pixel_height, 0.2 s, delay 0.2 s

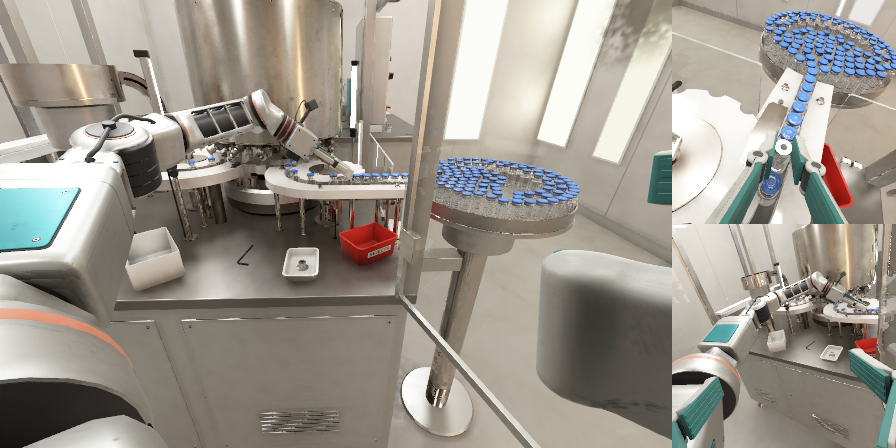R 101 45 94, -63 24 74, 77 3 64, 144. L 25 232 783, 79 59 19, 24 0 -97, 19. Camera 449, 0 45 89, 100 0 0

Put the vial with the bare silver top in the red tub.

R619215404500500500501 L344146278500500500492
